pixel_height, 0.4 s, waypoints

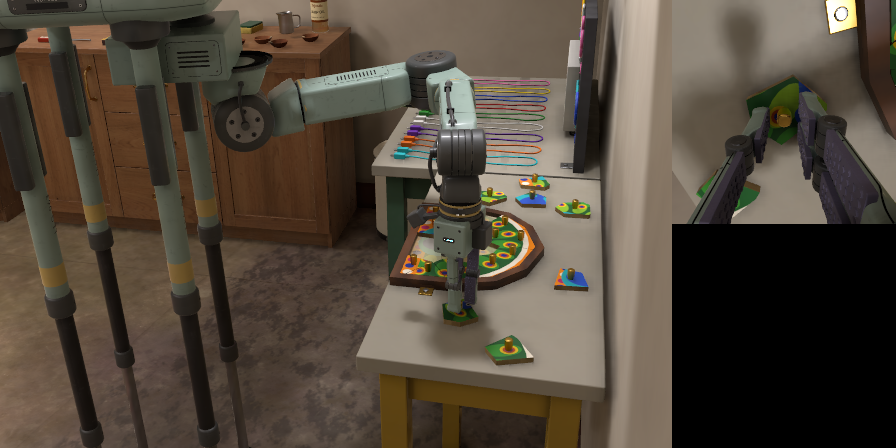R 161 670 1083, 0 100 0, 51 0 86, 24. Base. Camera 707, -2 44 90, 100 5 0

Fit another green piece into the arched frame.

R458298031500500500500 B500500500
